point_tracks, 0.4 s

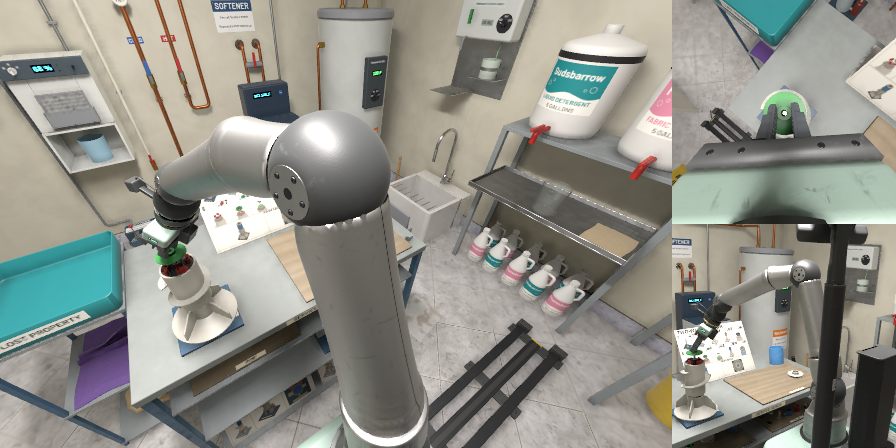R -385 56 612, -51 57 65, 23 -64 74, 19. Base. Camera 736, 0 -76 -65
0: (173.1, 216.7, 0.534)
1: (160.8, 253.5, 0.597)
2: (172.7, 241.4, 0.627)
base: (0.000, 0.000, 0.000)

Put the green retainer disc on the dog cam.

0: (174.7, 220.0, 0.541)
1: (165.3, 253.0, 0.611)
2: (171.4, 246.8, 0.626)
